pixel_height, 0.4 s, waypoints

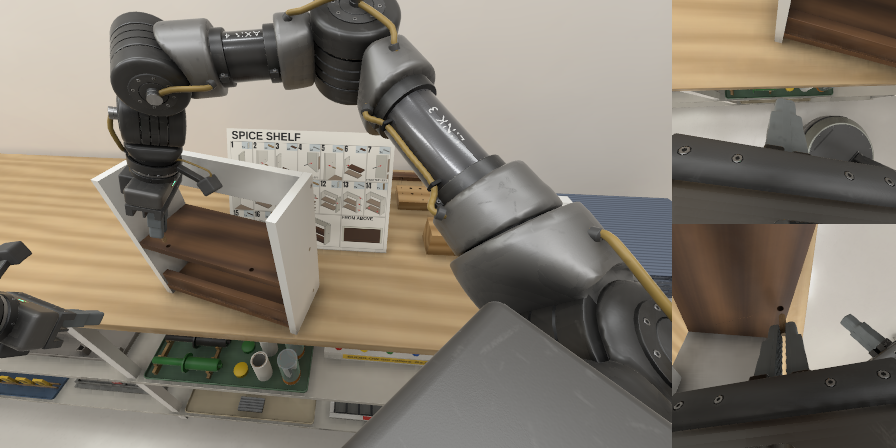R -317 344 369, -34 94 -4, 11 0 -99, 6. L -408 431 244, 17 85 50, 95 0 -32, 0. Base. Head -38 42. Camera 560, 0 67 74, 100 0 0

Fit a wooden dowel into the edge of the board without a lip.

R163235197501501500494 L091316129500500500501 B500500500 E504500
